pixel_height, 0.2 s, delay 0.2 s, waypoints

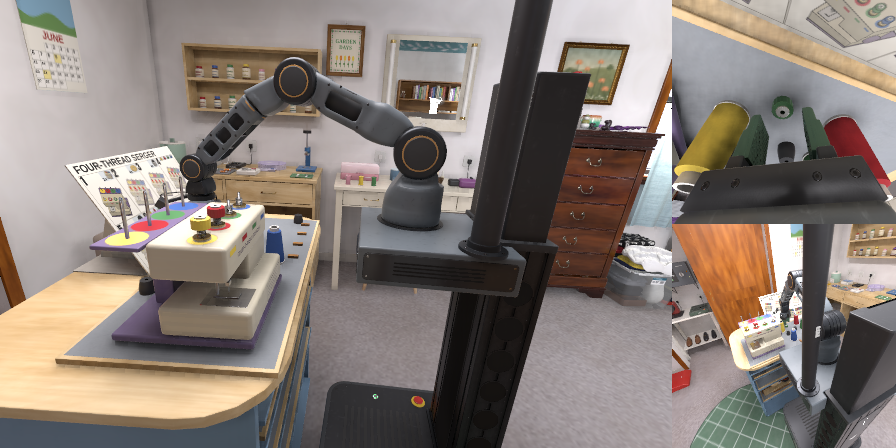R -350 342 843, 0 100 0, -47 0 88, 44. Base. Camera 406, 2 33 94, 100 -5 0

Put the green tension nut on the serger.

R205237053500501501500 B500500500
